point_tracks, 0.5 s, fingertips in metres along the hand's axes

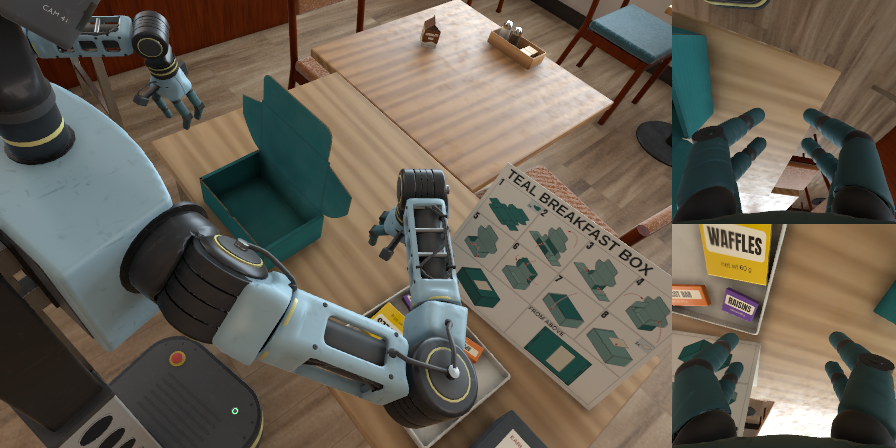R 131 49 932, -2 47 88, -82 -51 26, 94, tips 18 -55 131, 19 55 131, -19 56 131, -19 -56 131. L -360 -258 1088, -2 47 88, -81 -52 26, 39, tips 19 28 131, 19 -28 131, -19 -28 131, -19 28 131. Base. Camera 899, 11 -59 -80
0: (409.7, 218.8, 0.826)
1: (424.9, 262.7, 0.917)
2: (376.3, 232.6, 0.946)
3 thumb: (0.018, -0.055, 0.131)
4 index: (0.019, 0.055, 0.131)
5 middle: (-0.019, 0.056, 0.131)
6 ring: (-0.019, -0.056, 0.131)
10: (165.9, 74.1, 0.983)
11: (172.3, 107.2, 1.096)
12: (190.7, 118.6, 1.080)
13 thumb: (0.019, 0.028, 0.131)
14 index: (0.019, -0.028, 0.131)
15 middle: (-0.019, -0.028, 0.131)
16 ring: (-0.019, 0.028, 0.131)
base: (0.000, 0.000, 0.000)

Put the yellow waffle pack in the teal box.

0: (409.9, 224.8, 0.822)
1: (423.1, 273.4, 0.907)
2: (379.5, 235.6, 0.947)
3 thumb: (0.018, -0.056, 0.131)
4 index: (0.019, 0.056, 0.131)
5 middle: (-0.019, 0.056, 0.130)
10: (157.3, 72.0, 0.981)
11: (166.7, 104.2, 1.096)
12: (180.8, 118.6, 1.076)
13 thumb: (0.019, 0.027, 0.131)
15 middle: (-0.019, -0.029, 0.131)
16 ring: (-0.019, 0.029, 0.131)
